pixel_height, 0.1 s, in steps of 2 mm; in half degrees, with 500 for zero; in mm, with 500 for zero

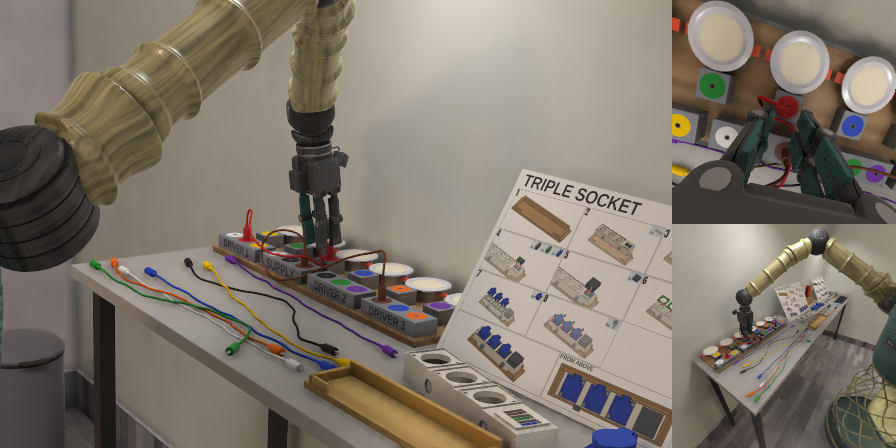R -6 496 1952, 12 99 8, 57 0 -82, 28. Camera 1422, 1 24 97, 100 -4 0

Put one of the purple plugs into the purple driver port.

R321234462500500500499
